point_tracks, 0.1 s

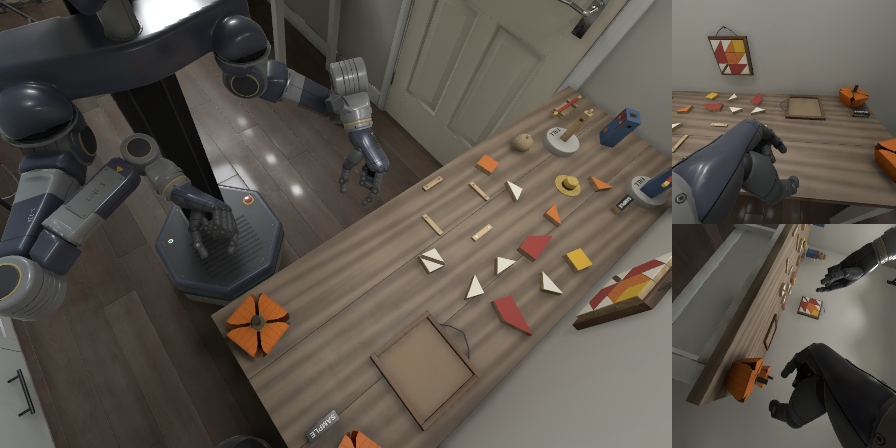R -242 53 705, 15 99 -4, 98 -14 11, 22, tips 15 21 124, 15 73 125, 7 43 74, -10 40 66, -21 39 60. L 42 -66 757, -36 81 47, -85 -49 19, 24, tips 15 -21 124, 15 -75 126, 6 -44 74, -10 -40 66, -22 -39 60. Base. Camera 802, 8 -47 -88
0: (208.4, 191.0, 0.710)
1: (205.7, 250.5, 0.702)
2: (226.9, 247.3, 0.707)
3: (0.015, 0.021, 0.124)
4: (0.015, 0.073, 0.125)
5: (0.007, 0.043, 0.074)
6: (-0.010, 0.040, 0.066)
7: (-0.021, 0.039, 0.060)
10: (377.0, 142.5, 0.701)
11: (345.6, 188.0, 0.761)
12: (362.8, 197.4, 0.753)
13: (0.015, -0.021, 0.124)
14: (0.015, -0.075, 0.126)
15: (0.006, -0.044, 0.074)
16: (-0.010, -0.040, 0.066)
17: (-0.022, -0.039, 0.060)
base: (0.000, 0.000, 0.000)

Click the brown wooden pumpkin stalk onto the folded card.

0: (209.7, 193.1, 0.709)
1: (207.1, 252.6, 0.703)
2: (228.1, 249.5, 0.708)
3: (0.015, 0.020, 0.124)
4: (0.015, 0.072, 0.125)
6: (-0.010, 0.040, 0.065)
7: (-0.021, 0.039, 0.059)
10: (378.4, 145.0, 0.701)
11: (346.8, 190.1, 0.762)
12: (364.0, 199.6, 0.754)
13: (0.015, -0.020, 0.124)
17: (-0.021, -0.039, 0.060)
base: (0.001, 0.000, 0.000)
